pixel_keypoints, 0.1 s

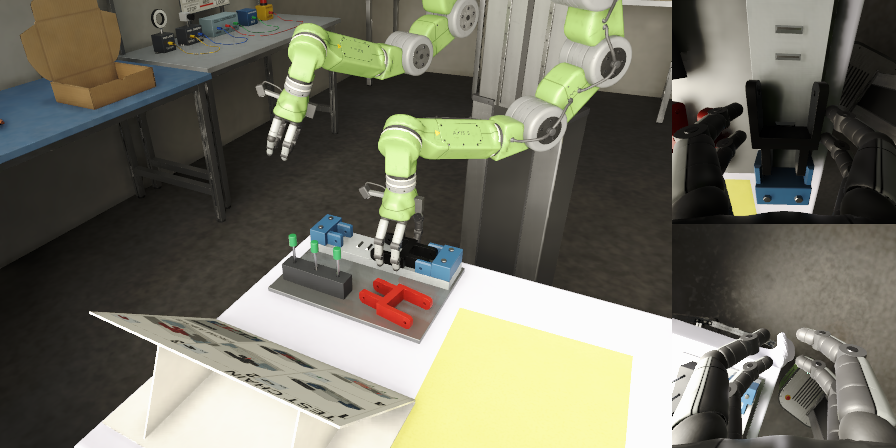R -132 -178 1280, -30 78 55, 18 -52 84, 28, tips 18 -23 147, 18 22 147, -18 22 147, -18 -22 146. L 135 53 1155, 4 86 52, 50 -47 73, 92, tips 18 54 147, 18 -54 147, -18 -54 147, -18 54 147. Base. Camera 701, -4 -85 -52

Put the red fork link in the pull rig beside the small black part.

R457318500441394498447380502t500501500i500500500m500500500r500500500 L563452493573507495551548491t500501500i500500500m500499500r500500500 B500500500
